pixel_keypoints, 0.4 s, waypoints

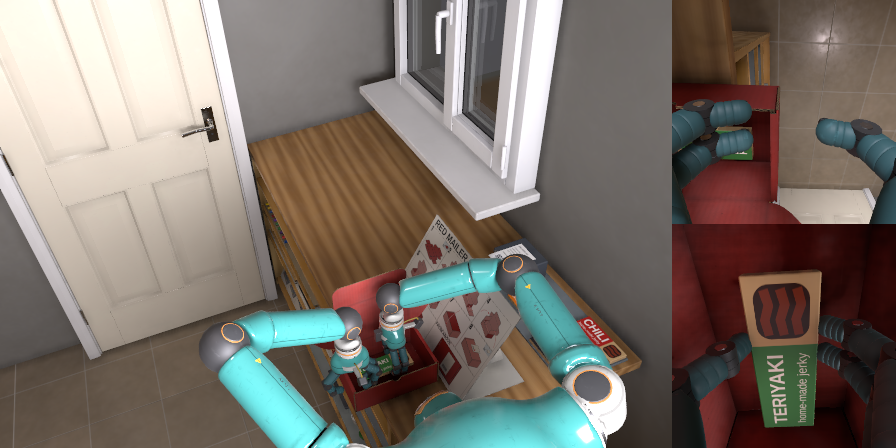R 148 356 1649, 7 77 64, 35 58 -74, 47, tips 0 -32 145, 12 31 146, -12 32 146. L 40 392 1500, 8 76 64, -94 28 -21, 42, tips 0 30 129, 12 -29 131, -12 -29 131. Base. Camera 1389, -8 -77 -64

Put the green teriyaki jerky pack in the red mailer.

R554669517551701513558723520t500510498i500491498m500491498 L512696500504748500527737499t500499500i500500500m500500500 B500500500
